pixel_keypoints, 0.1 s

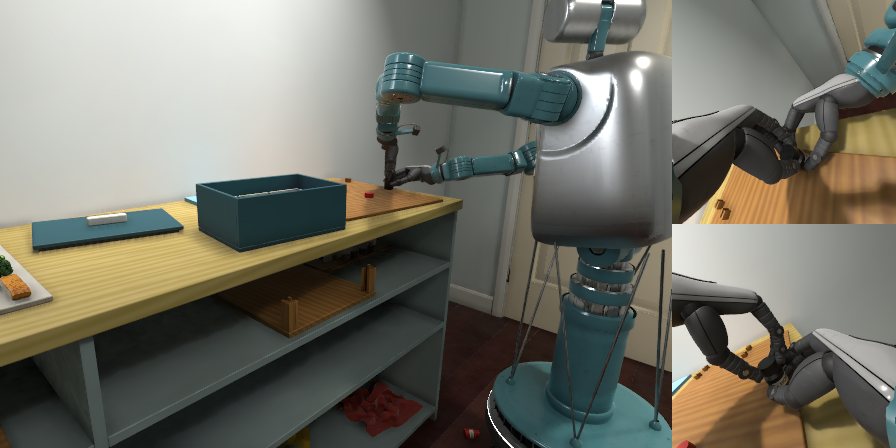R 179 -133 1393, -89 41 -18, -31 -26 92, 24, tips 16 27 124, 24 67 126, 6 67 125. L 173 -163 1382, -3 96 27, -13 26 -96, 19, tips 15 -30 124, 24 -64 125, 5 -63 125. Base. Camera 1068, 2 -96 -27

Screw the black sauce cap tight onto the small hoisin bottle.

R585416500556439505552437495t501517494i499489497m499492497 L554367501551425506553423495t502478492i498511497m500510496
